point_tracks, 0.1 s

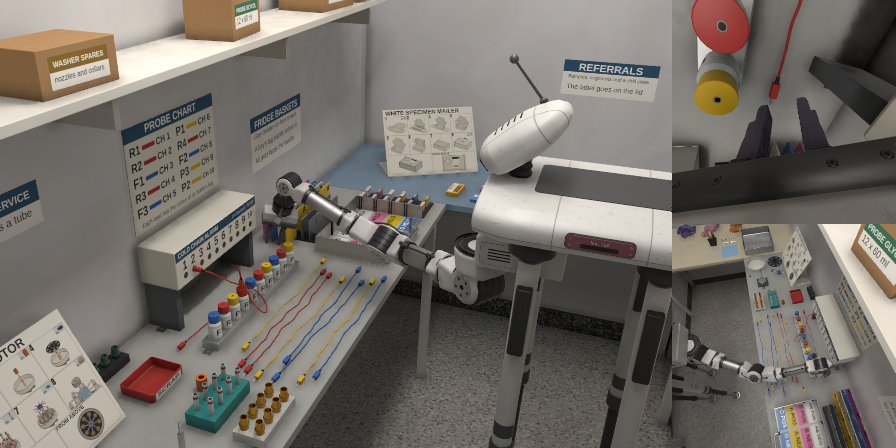R -207 53 2203, -28 79 55, -96 -17 -24, 29. Base. Camera 1934, 0 -90 -43
0: (280.6, 209.9, 2.138)
1: (279.5, 240.3, 2.209)
2: (264.9, 237.9, 2.197)
base: (0.000, 0.000, 0.000)

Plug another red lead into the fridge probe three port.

0: (281.1, 215.4, 2.168)
1: (279.1, 246.1, 2.234)
2: (264.9, 242.4, 2.228)
